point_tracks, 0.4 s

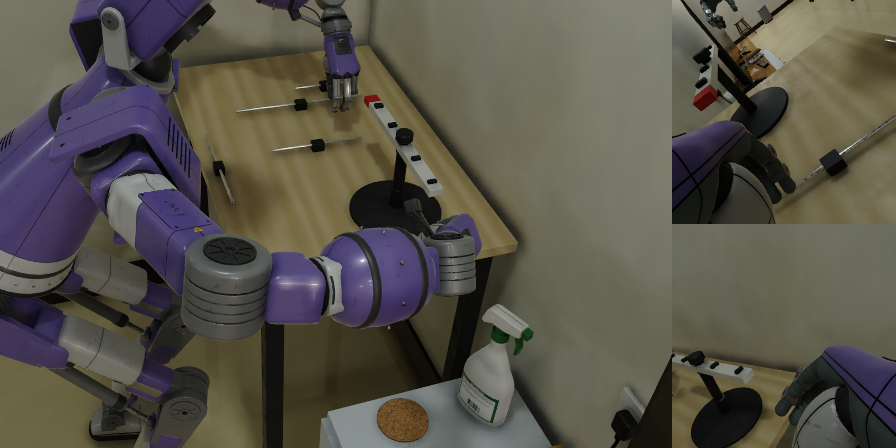R 134 21 1233, -45 10 89, 83 -33 46, 39, tips 15 20 125, 21 74 126, 4 74 125, -12 75 122. L -1 -266 1739, -5 76 65, -31 -63 71, 34, tips 15 -22 124, 24 -71 125, 6 -71 125, -10 -40 66. Base. Camera 997, 5 -76 -65
0: (470.1, 229.5, 1.126)
1: (407.6, 243.2, 1.219)
2: (437.9, 229.9, 1.246)
3: (0.015, 0.020, 0.125)
4: (0.021, 0.074, 0.126)
5: (0.004, 0.074, 0.125)
6: (-0.012, 0.075, 0.122)
10: (337.3, 48.8, 1.662)
11: (330.7, 92.6, 1.759)
12: (338.5, 105.6, 1.720)
13: (0.015, -0.022, 0.124)
14: (0.024, -0.071, 0.125)
15: (0.006, -0.071, 0.125)
16: (-0.010, -0.040, 0.066)
base: (0.000, 0.000, 0.000)

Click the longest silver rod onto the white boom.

0: (469.6, 228.9, 1.126)
1: (407.2, 242.8, 1.219)
2: (437.6, 229.5, 1.246)
6: (-0.012, 0.074, 0.122)
10: (337.0, 48.6, 1.662)
11: (330.5, 92.5, 1.759)
12: (338.2, 105.5, 1.720)
13: (0.016, -0.022, 0.124)
16: (-0.010, -0.041, 0.065)
base: (-0.040, 0.058, -0.002)
